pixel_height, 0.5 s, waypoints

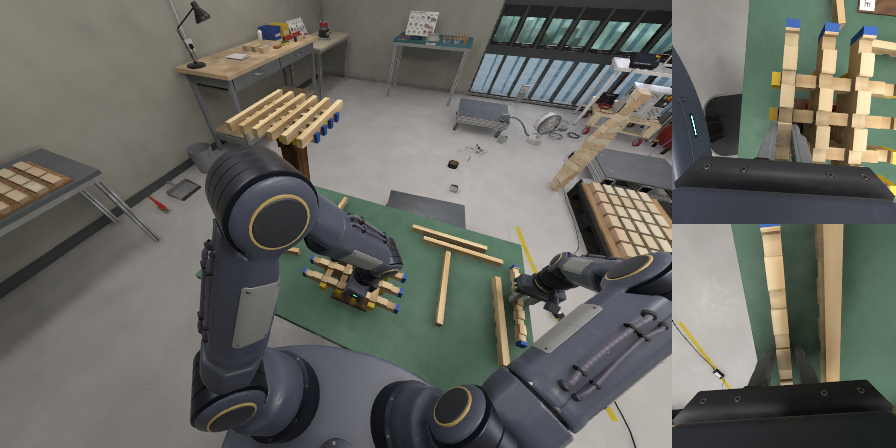R 621 750 296, -1 100 0, -92 -1 40, 30. L 36 617 282, -28 95 12, 40 0 92, 17. Base. Camera 771, 0 76 65, 100 0 0

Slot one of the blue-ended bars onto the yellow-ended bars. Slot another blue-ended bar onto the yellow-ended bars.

R518300021500500500470 L348287154500500500513 B500500500
